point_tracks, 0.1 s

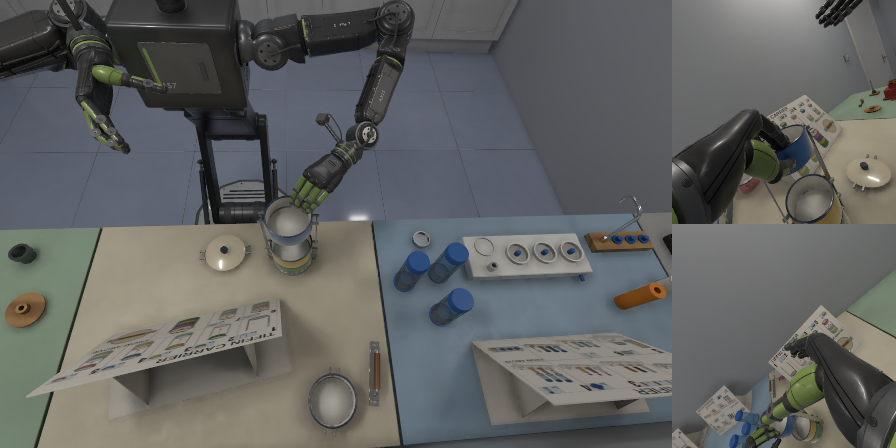R -333 -187 570, 88 48 7, -44 85 -29, 96, tips 15 -12 123, 21 106 124, 4 106 125, -13 107 122, -28 104 102. L -94 -56 799, -59 70 40, 31 -27 91, 7, tips 14 -29 124, 21 -53 125, 4 -51 124, -12 -49 122, -27 -70 109. Base. Camera 1764, 7 -48 -87
0: (73.4, 77.5, 0.562)
1: (159.2, 88.4, 0.588)
2: (117.5, 139.8, 0.553)
3: (0.015, -0.012, 0.123)
4: (0.021, 0.106, 0.124)
5: (0.004, 0.106, 0.125)
6: (-0.013, 0.107, 0.122)
7: (-0.028, 0.104, 0.102)
10: (324.5, 160.2, 0.750)
11: (298.0, 198.1, 0.811)
12: (293.2, 200.5, 0.786)
13: (0.014, -0.029, 0.124)
14: (0.021, -0.053, 0.125)
15: (0.004, -0.051, 0.124)
16: (-0.012, -0.049, 0.122)
17: (-0.027, -0.070, 0.109)
base: (0.000, 0.000, 0.000)

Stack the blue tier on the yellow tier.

0: (73.1, 77.5, 0.562)
1: (159.0, 88.4, 0.587)
2: (117.3, 139.8, 0.553)
10: (324.5, 161.2, 0.754)
11: (297.3, 199.0, 0.812)
12: (293.7, 200.7, 0.794)
13: (0.014, -0.035, 0.123)
14: (0.020, -0.049, 0.124)
15: (0.004, -0.052, 0.124)
